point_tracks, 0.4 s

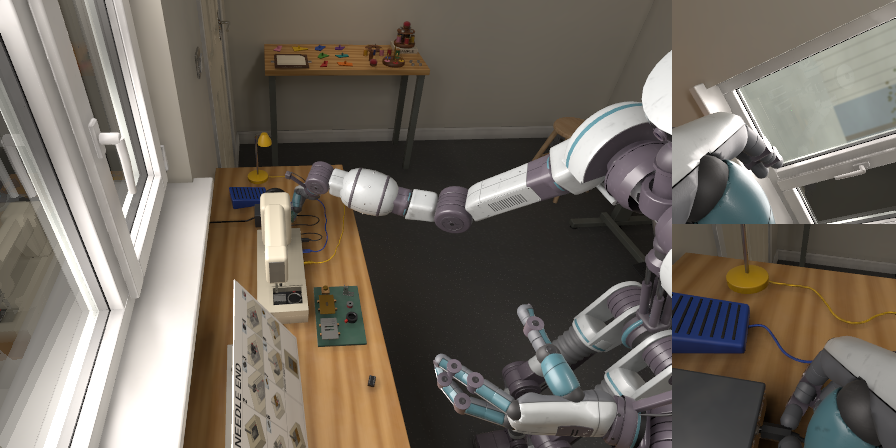R -167 -27 1746, -44 82 37, 0 -42 91, 0, tips 21 43 132, 27 70 135, 9 55 85. L 211 164 664, -47 -64 61, 86 -47 18, 119, tips 21 14 152, 30 -130 154, 6 -130 154. Base. Camera 1136, 5 -76 -65
0: (302.8, 188.1, 1.701)
1: (289.1, 216.8, 1.736)
2: (289.6, 214.6, 1.755)
3: (0.021, 0.043, 0.132)
4: (0.027, 0.070, 0.135)
5: (0.009, 0.055, 0.085)
10: (551.0, 416.6, 0.590)
11: (525.9, 315.3, 0.676)
12: (445.4, 366.6, 0.651)
13: (0.021, 0.014, 0.152)
14: (0.030, -0.130, 0.154)
15: (0.006, -0.130, 0.154)
base: (0.000, 0.000, 0.000)

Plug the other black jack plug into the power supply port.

0: (300.6, 188.4, 1.699)
1: (286.9, 217.1, 1.735)
2: (287.4, 214.9, 1.753)
3: (0.028, 0.066, 0.119)
4: (0.032, 0.048, 0.120)
5: (0.009, 0.055, 0.079)
10: (549.6, 416.7, 0.591)
11: (524.6, 315.5, 0.676)
12: (444.1, 366.8, 0.651)
13: (0.021, 0.013, 0.152)
